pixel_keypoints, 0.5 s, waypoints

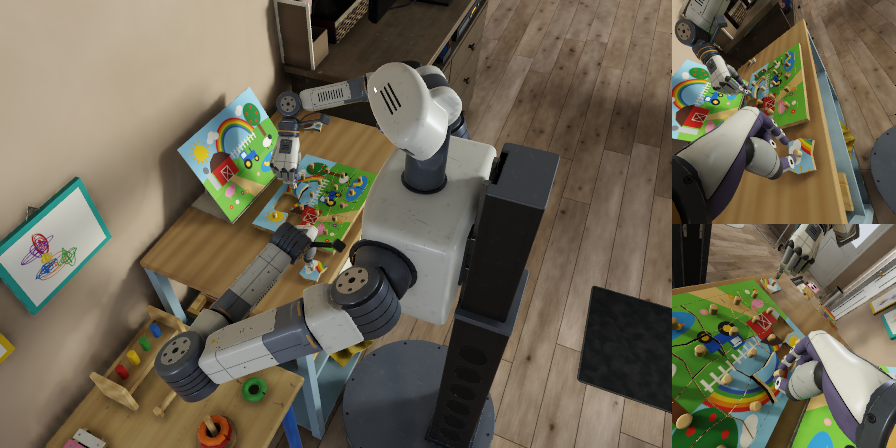R -122 -117 1547, 5 70 71, -19 70 -68, 1, tips 15 35 124, 16 57 125, 7 45 63, -10 43 56, -22 42 51. L -63 86 1348, 5 64 77, -9 77 -64, 8, tips 16 -30 124, 15 -63 125, 6 -43 74, -10 -40 66, -22 -40 59. Base. Camera 1108, -5 -67 -74

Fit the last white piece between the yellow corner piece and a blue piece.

R453392506458439504457444507t501509497i502490497m500499501r500499500l501500500 L471515515474564516476554513t499496500i500504500m500500500r499500500l500500499 B500500500
